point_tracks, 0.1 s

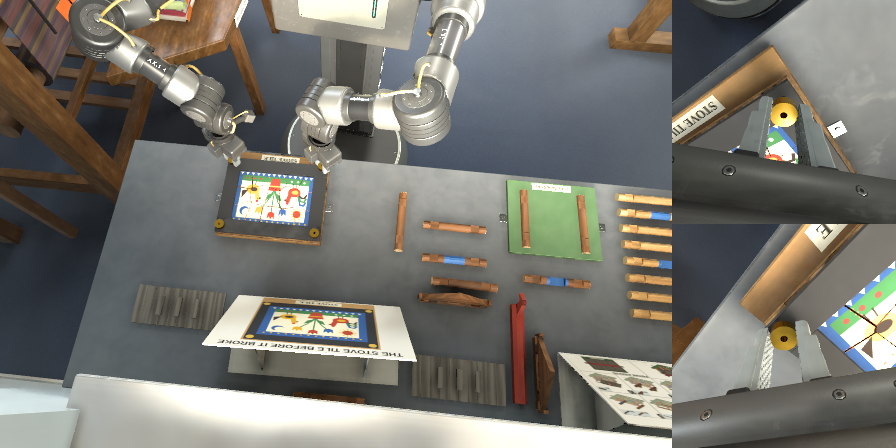R -290 -183 1265, 0 35 94, 77 60 -22, 24. L -37 -163 1244, -1 35 94, 61 75 -28, 24. Base. Camera 1179, 1 -35 -94
0: (221.4, 134.5, 1.153)
1: (225.7, 153.0, 1.270)
2: (236.9, 161.9, 1.260)
10: (320.5, 141.2, 1.132)
11: (326.4, 169.5, 1.238)
12: (316.9, 158.3, 1.250)
base: (0.000, 0.000, 0.000)

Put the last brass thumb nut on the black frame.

0: (221.4, 134.4, 1.152)
1: (227.0, 154.0, 1.268)
2: (235.6, 160.9, 1.261)
10: (320.5, 142.2, 1.137)
11: (325.3, 169.0, 1.245)
12: (318.0, 160.4, 1.254)
